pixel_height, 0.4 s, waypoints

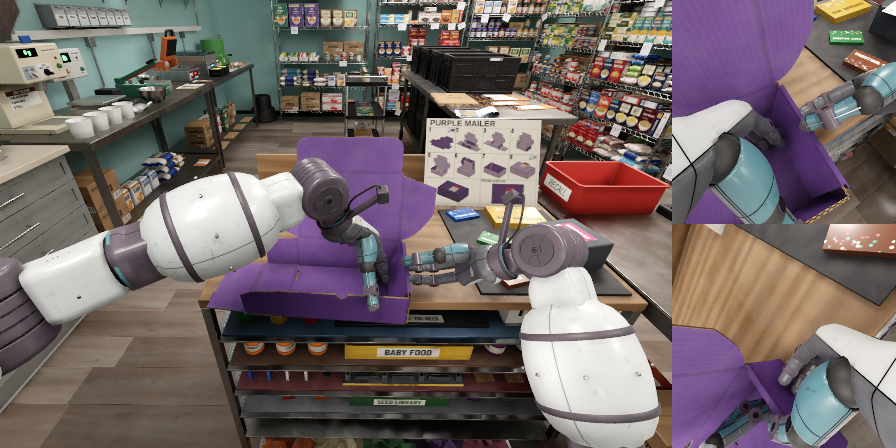R 159 434 542, -94 24 23, 33 79 52, 41, tips 23 32 152, 30 95 154, 5 92 154. L 83 454 500, 29 87 -40, -24 -33 -91, 119, tips 21 14 152, 31 -122 155, 6 -130 154. Base. Head 0 31. Camera 514, 0 52 85, 100 0 0

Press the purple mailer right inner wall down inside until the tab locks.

R408265081500499501496t499502500i500499500m500495500 L389288057500502499499t500499501i502503501m500499500 B500500500
